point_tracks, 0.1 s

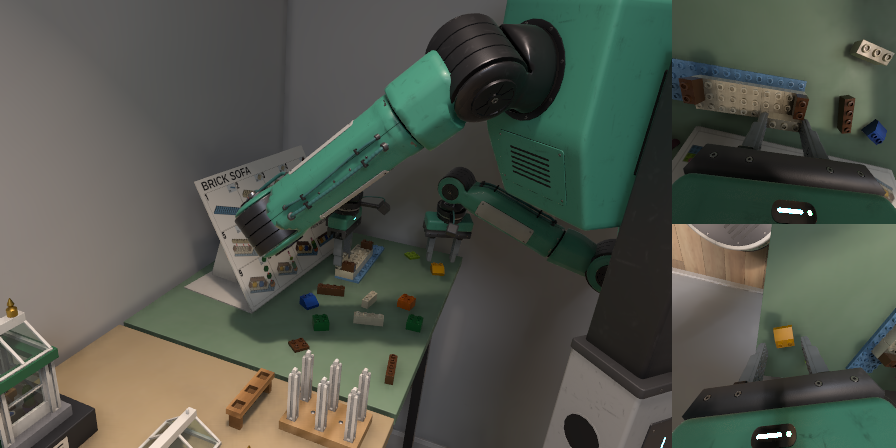R 267 82 1308, -6 83 56, -100 -5 -5, 50. L 15 80 1273, -7 92 38, -38 33 -87, 47. Base. Camera 608, 7 -92 -38
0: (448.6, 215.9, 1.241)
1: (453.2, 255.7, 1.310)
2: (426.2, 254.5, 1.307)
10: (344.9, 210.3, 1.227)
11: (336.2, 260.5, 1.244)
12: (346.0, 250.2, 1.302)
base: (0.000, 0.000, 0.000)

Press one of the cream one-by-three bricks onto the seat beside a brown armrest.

0: (448.7, 215.7, 1.241)
1: (453.3, 255.5, 1.310)
2: (426.3, 254.3, 1.306)
10: (344.9, 211.8, 1.229)
11: (336.7, 261.2, 1.250)
12: (345.1, 252.4, 1.299)
